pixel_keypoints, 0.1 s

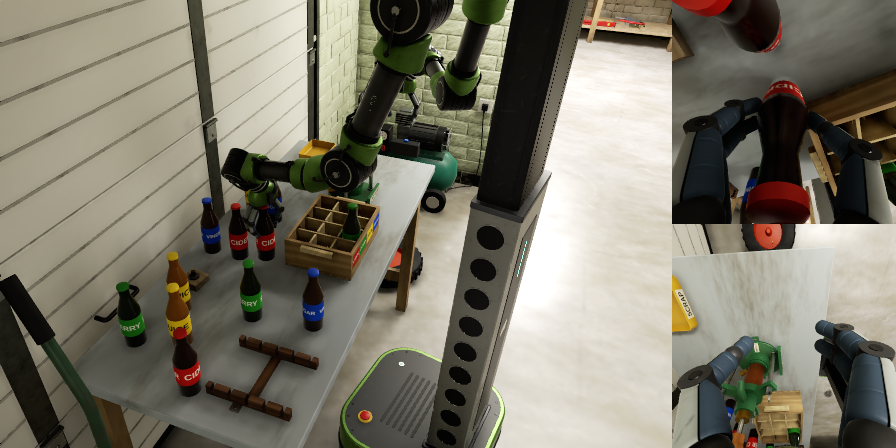R 241 -405 2021, -2 83 56, 95 19 -25, 68, tips 0 -43 145, 12 42 147, -12 42 147. L -207 10 1587, -3 83 56, 75 -35 55, 46, tips 0 32 145, 12 -31 146, -12 -32 146. Base. Camera 1040, 2 -83 -56

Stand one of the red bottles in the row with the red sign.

R567288500551333501577338499t500500500i500500500m500500500 L435435459445487458429495464t500474491i500521494m500521494 B500500500
